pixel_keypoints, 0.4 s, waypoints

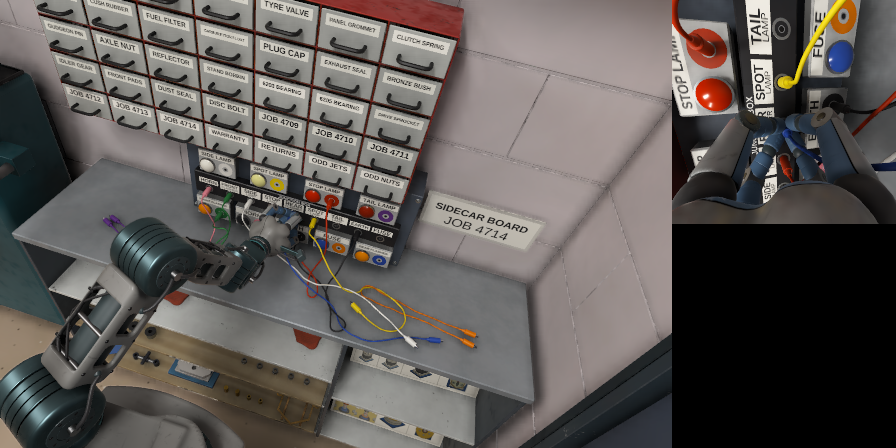R -125 -17 1141, 35 -44 83, -79 33 51, 7, tips 0 -10 155, 16 0 157, 0 16 157, -12 0 155. Base. Camera 1644, 14 -70 -70

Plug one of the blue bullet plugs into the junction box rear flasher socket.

R431521499456489501451492498t500509490i496500496m500493494r504500495 B500500500
